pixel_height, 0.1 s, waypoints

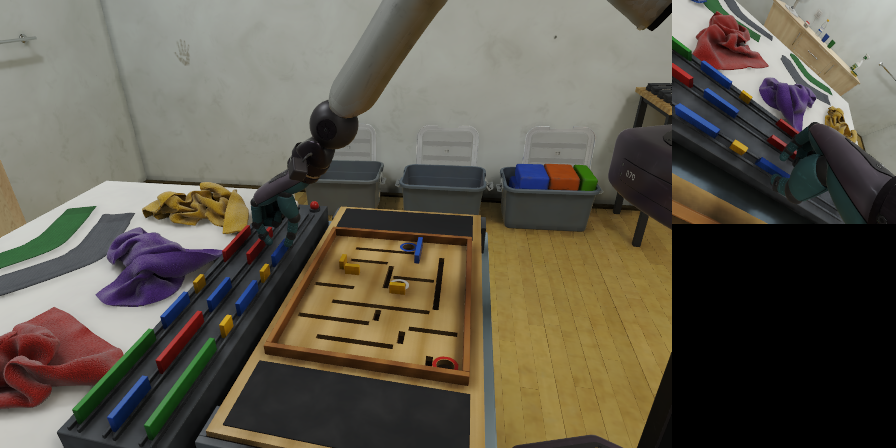R -126 392 719, 0 100 0, -96 0 27, 11, tips 16 28 124, 15 66 125, 6 43 74, -10 40 66, -22 39 59. Base. Camera 481, -3 45 89, 100 6 0

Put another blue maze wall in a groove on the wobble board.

R278244077500500500493t499505500i500495500m500500500r500501500l500500500 B501501500
